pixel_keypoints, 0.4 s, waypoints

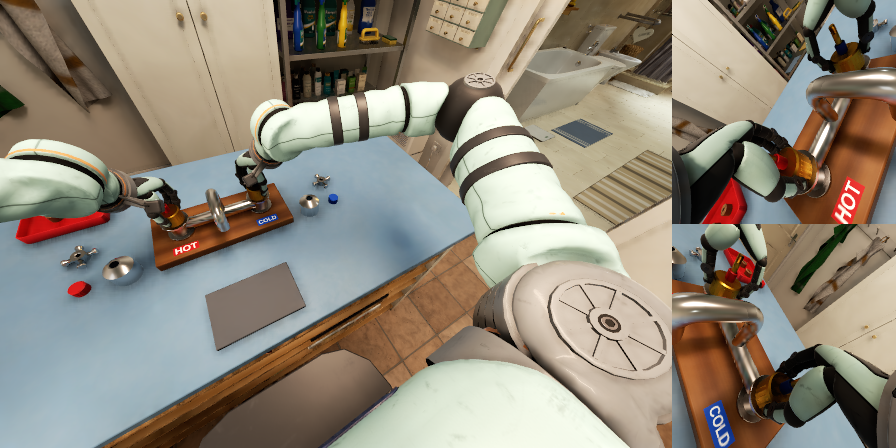R -187 -84 522, -8 60 79, -79 -52 31, 33, tips 11 16 104, 21 61 105, 7 63 105. L -343 -21 459, -9 61 79, 16 79 -59, 33, tips 15 -16 104, 21 -62 105, 5 -62 105. Base. Camera 467, 8 -60 -79

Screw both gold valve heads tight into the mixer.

R407375501421453497418436504t507534487i497483495m498481494 L295413499325493510340474490t501467487i498518495m500519493 B500500500
